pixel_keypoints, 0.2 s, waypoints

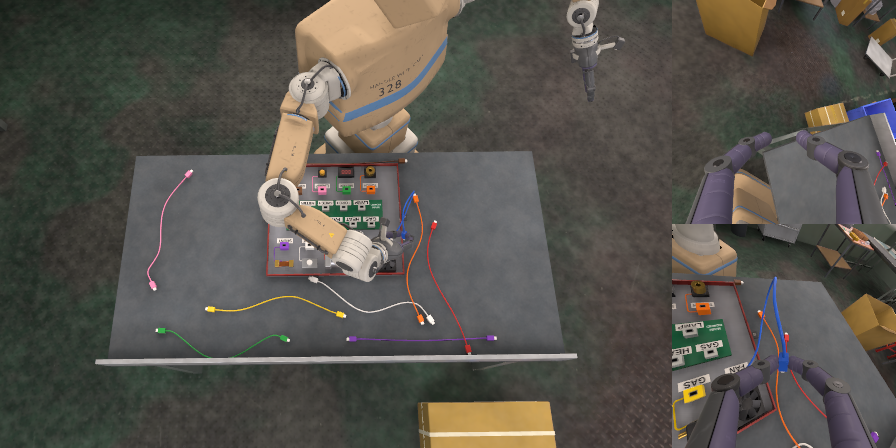R 182 31 1336, 53 -27 80, 84 25 -47, 5, tips 0 -12 146, 0 10 146. L 695 -362 1354, 38 70 60, -21 70 -68, 28, tips 0 22 146, 0 -22 147. Base. Camera 1437, 0 -34 -94

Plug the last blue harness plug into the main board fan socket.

R546536500563515499569517502t500512495i500480490 L747243500752308502749298498t500500500i500500500 B500517440
